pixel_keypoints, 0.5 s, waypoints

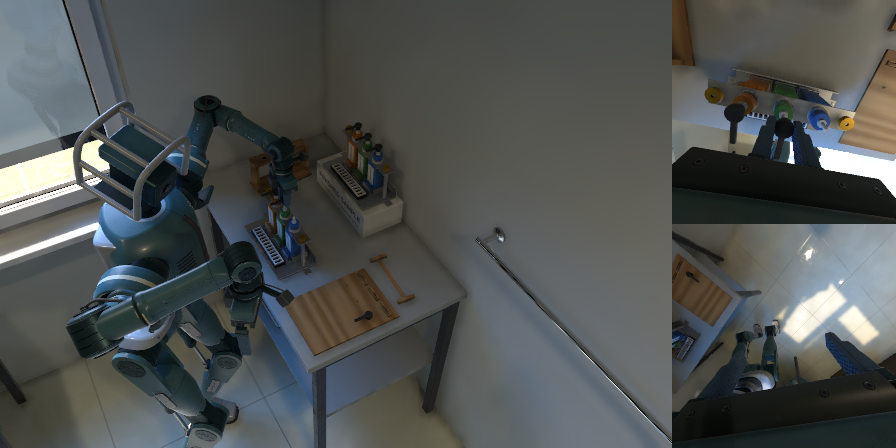R -178 215 1349, -1 69 72, -11 72 -69, 110. L -166 -80 2063, -1 69 72, 49 63 -60, 24. Base. Camera 1640, 1 -69 -72

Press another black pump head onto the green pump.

R410598500 L446425504450471506446461503 B500500500
